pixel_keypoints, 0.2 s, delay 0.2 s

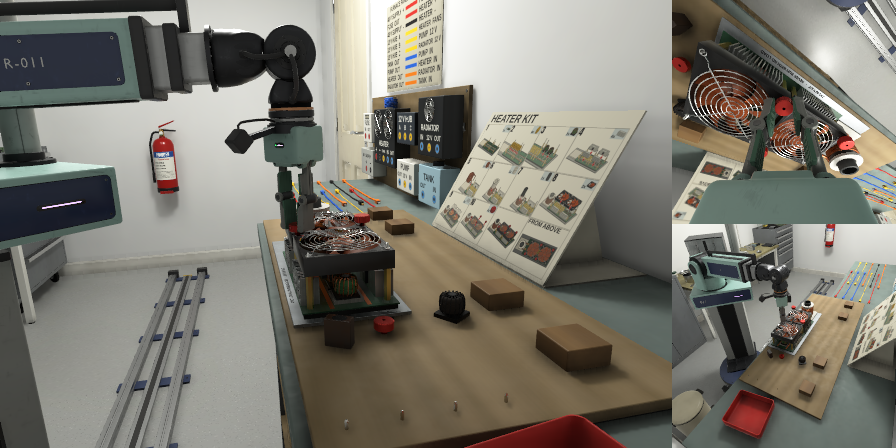R -57 -7 668, 3 97 24, -76 -13 64, 22. Base. Camera 276, -3 -97 -24

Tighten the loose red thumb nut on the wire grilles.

R456368500474495493448488506 B500500500
